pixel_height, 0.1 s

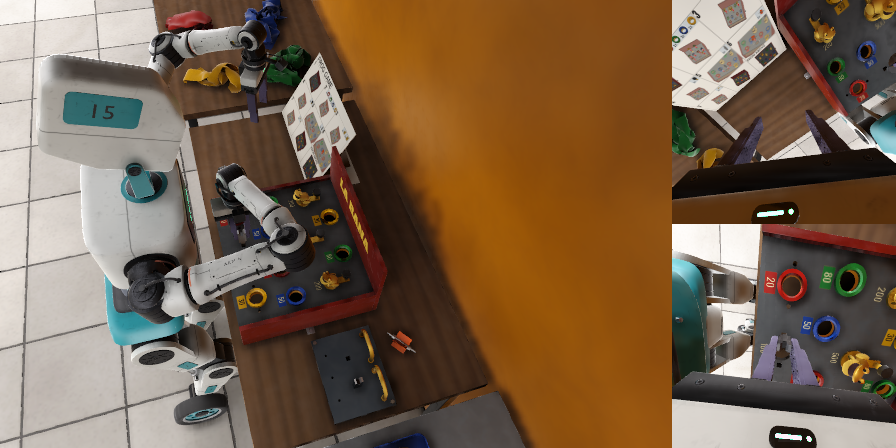R -205 1236 783, 0 100 0, 95 0 30, 23. L -173 1071 1138, 0 100 0, -22 0 -98, 80. Base. Camera 1400, 5 83 56, 100 -6 0

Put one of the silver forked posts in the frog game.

R241233161500500500477 L258107328 B500500500
